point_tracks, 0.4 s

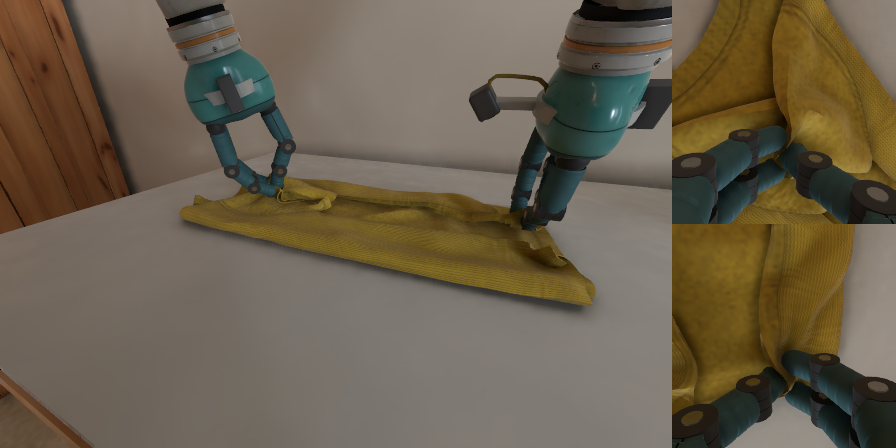R 213 -12 294, 16 70 70, 39 -69 60, 0, tips 0 -6 148, 12 7 148, -12 8 149. L -87 -59 361, 22 73 65, 91 -39 13, 0, tips 0 6 147, 12 -7 148, -12 -6 147. Base. Head 24 26. Camera 947, 0 -90 -44
0: (585.7, 99.0, 0.210)
1: (531.6, 217.8, 0.288)
2: (530.8, 205.5, 0.300)
3: (0.000, -0.006, 0.148)
4: (0.012, 0.007, 0.148)
5: (-0.012, 0.008, 0.149)
10: (226.4, 83.0, 0.283)
11: (276.7, 175.9, 0.362)
12: (262.6, 181.4, 0.360)
13: (0.000, 0.006, 0.147)
14: (0.012, -0.007, 0.148)
15: (-0.012, -0.006, 0.147)
base: (0.000, 0.000, 0.000)
head: (0.419, 0.451)

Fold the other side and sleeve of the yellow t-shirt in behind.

0: (594.7, 96.0, 0.200)
1: (536.1, 218.5, 0.279)
2: (535.1, 205.5, 0.291)
3: (0.000, 0.004, 0.144)
4: (0.012, 0.000, 0.145)
5: (-0.012, -0.001, 0.146)
10: (217.5, 76.9, 0.272)
11: (271.4, 174.0, 0.352)
12: (256.8, 179.7, 0.349)
13: (0.000, -0.003, 0.143)
14: (0.012, 0.001, 0.145)
15: (-0.012, 0.000, 0.145)
